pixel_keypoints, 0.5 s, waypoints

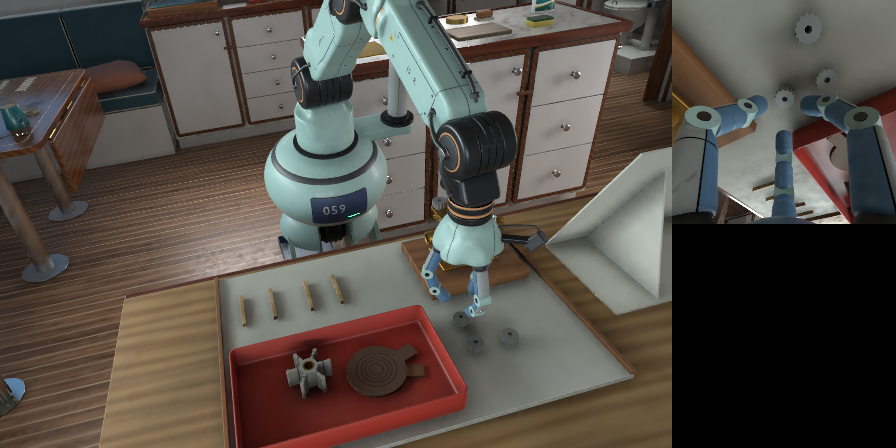R 193 109 741, 9 82 57, -72 45 -53, 36, tips 0 -26 147, 23 13 147, -23 13 147. Base. Camera 593, -8 -82 -56

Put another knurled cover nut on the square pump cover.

R627545536632622530613649533t500500500i500500500m500500500
